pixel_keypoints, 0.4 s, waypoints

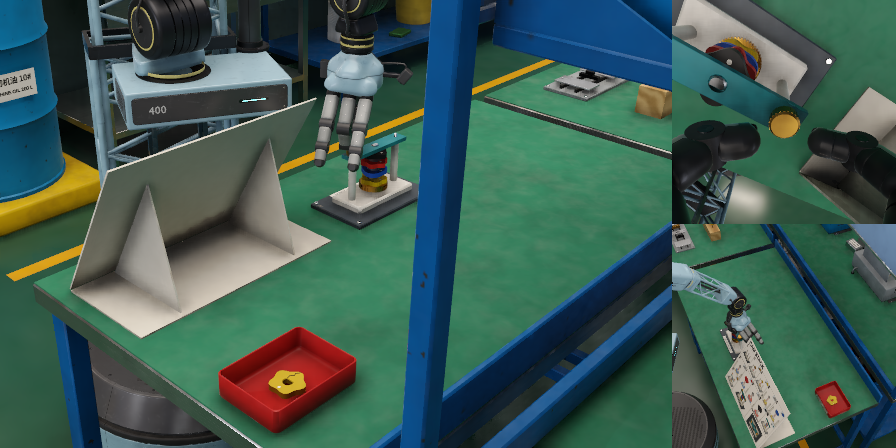R 31 -152 1653, -3 89 45, -25 43 -87, 34, tips 0 -30 157, 30 118 162, 0 28 160, -30 119 162. Base. Camera 1640, 2 -88 -47

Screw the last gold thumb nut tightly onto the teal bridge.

R547261513543346512545359515t500500500i500506495m500499500r500506495 B500500500
